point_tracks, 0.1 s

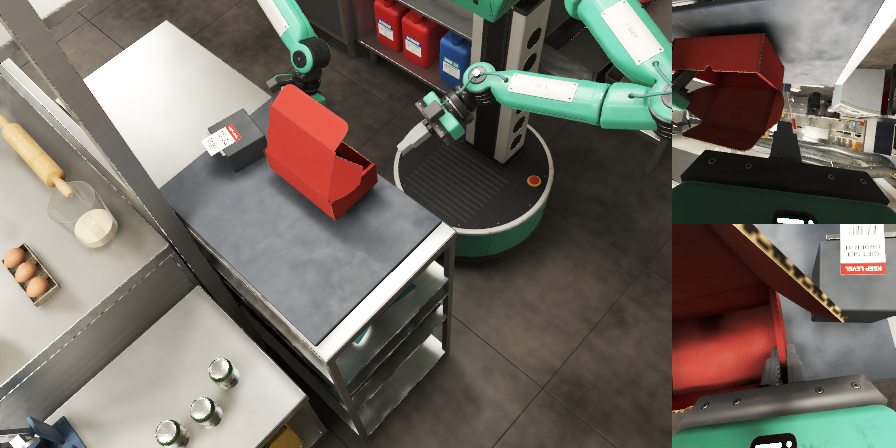R -101 -230 1549, -21 75 62, -69 -56 45, 9. L 148 -166 1337, -76 60 23, 43 74 -53, 0. Base. Camera 2161, -14 -51 -85
0: (303.2, 88.7, 1.474)
1: (298.7, 134.1, 1.543)
2: (291.0, 128.4, 1.556)
10: (447.9, 110.4, 1.309)
11: (405.6, 149.4, 1.331)
12: (401.1, 143.2, 1.342)
base: (0.000, 0.000, 0.000)

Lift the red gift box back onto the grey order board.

0: (300.3, 95.7, 1.482)
1: (295.5, 140.4, 1.551)
2: (288.6, 135.2, 1.562)
10: (431.4, 106.4, 1.337)
11: (387.9, 141.9, 1.347)
12: (383.6, 135.8, 1.358)
